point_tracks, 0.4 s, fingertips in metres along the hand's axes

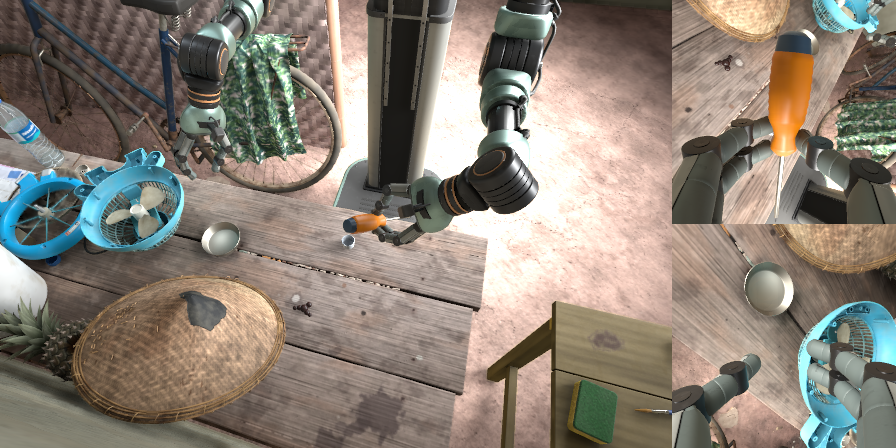R -289 -121 839, -22 77 60, -76 25 -60, 39, tips 0 -29 146, 12 27 147, -12 28 146. L 83 -7 705, -62 23 75, -26 -96 7, 15, tips 0 16 145, 12 -15 147, -12 -16 146. Camera 1497, -7 -53 -85
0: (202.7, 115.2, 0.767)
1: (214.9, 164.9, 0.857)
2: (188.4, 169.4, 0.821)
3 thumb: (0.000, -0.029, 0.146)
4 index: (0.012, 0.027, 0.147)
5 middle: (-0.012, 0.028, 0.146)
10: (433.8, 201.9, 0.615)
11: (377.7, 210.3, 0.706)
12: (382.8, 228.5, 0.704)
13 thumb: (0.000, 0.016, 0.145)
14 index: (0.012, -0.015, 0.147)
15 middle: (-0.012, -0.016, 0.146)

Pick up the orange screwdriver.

0: (189.7, 103.4, 0.847)
1: (183.9, 153.1, 0.913)
2: (162.9, 152.2, 0.860)
4 index: (0.012, 0.028, 0.147)
5 middle: (-0.012, 0.028, 0.147)
10: (450.3, 200.8, 0.604)
11: (393.6, 213.7, 0.697)
12: (393.4, 224.1, 0.690)
13 thumb: (0.000, -0.010, 0.132)
14 index: (0.012, 0.006, 0.137)
15 middle: (-0.012, 0.004, 0.137)
